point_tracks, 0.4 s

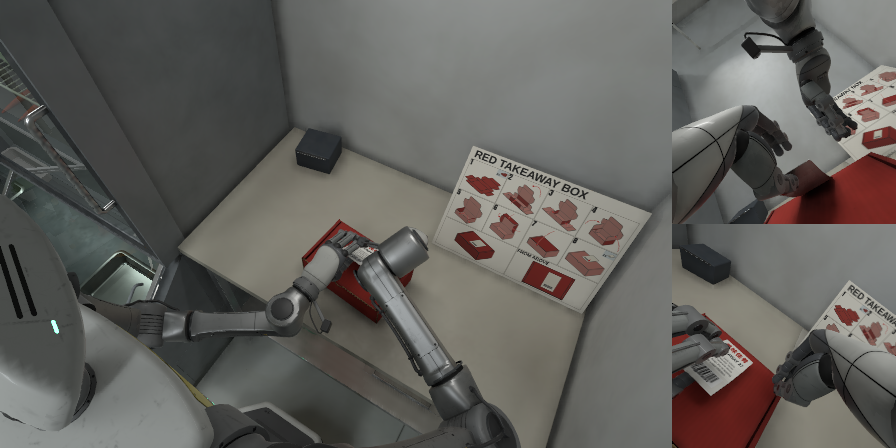R 154 89 1018, -7 58 81, 48 -69 54, 0, tips 18 44 134, 25 55 135, 7 54 135, -11 55 131. L 45 66 1022, 54 -24 81, -32 83 46, 37, tips 14 -20 134, 25 -73 136, 7 -73 135, -12 -71 131. Base. Camera 1827, -2 -57 -82
0: (408.4, 231.4, 0.921)
1: (396.4, 262.3, 1.012)
2: (399.7, 256.3, 1.023)
3: (0.018, 0.044, 0.134)
4: (0.025, 0.055, 0.135)
5: (0.007, 0.054, 0.135)
6: (-0.011, 0.055, 0.131)
10: (325.9, 265.9, 0.925)
11: (349.3, 259.1, 1.035)
12: (357.1, 240.7, 1.009)
13: (0.014, -0.020, 0.134)
14: (0.025, -0.073, 0.136)
15: (0.007, -0.073, 0.135)
16: (-0.012, -0.071, 0.131)
base: (0.000, 0.000, 0.000)

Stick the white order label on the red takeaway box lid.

0: (408.4, 231.3, 0.921)
1: (396.4, 262.3, 1.012)
2: (399.7, 256.2, 1.023)
3: (0.018, 0.047, 0.133)
4: (0.025, 0.053, 0.134)
5: (0.006, 0.054, 0.134)
10: (324.2, 269.9, 0.930)
11: (347.8, 262.7, 1.040)
12: (355.3, 244.7, 1.014)
13: (0.014, -0.022, 0.134)
14: (0.025, -0.074, 0.136)
15: (0.007, -0.074, 0.135)
16: (-0.012, -0.074, 0.132)
